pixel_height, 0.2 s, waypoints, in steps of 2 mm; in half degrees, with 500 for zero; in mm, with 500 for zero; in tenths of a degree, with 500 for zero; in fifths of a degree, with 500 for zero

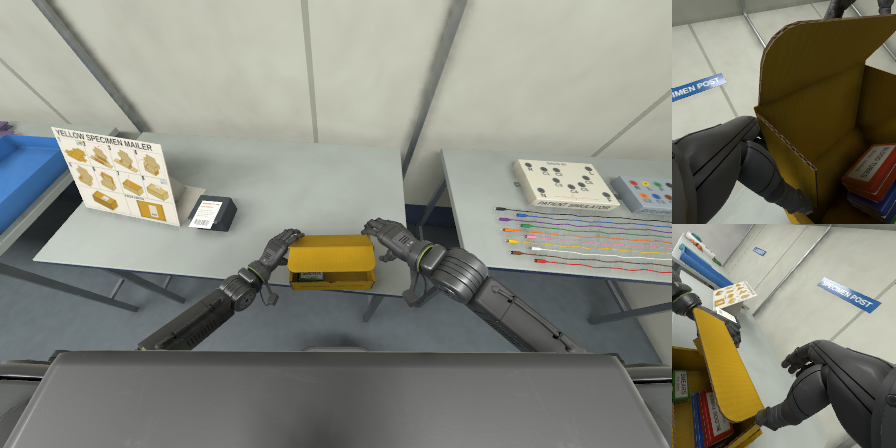R 94 492 255, -28 90 34, -57 -44 69, 63, tips 17 3 105, 18 78 105, 3 79 105, -11 78 103, -23 80 90. L -117 620 309, 51 68 52, -28 70 -65, 75, tips 12 4 105, 18 -83 105, 3 -83 105, -10 -83 102, -23 -82 89. Base. Head 0 57. Camera 1527, 0 84 54, 100 0 0

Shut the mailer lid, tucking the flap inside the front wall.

R373243517500501500503t496497499i500500500m500500500r500500500l500500501 L296247453500500500499t501499500i499500501m500500500r500500500l500499500
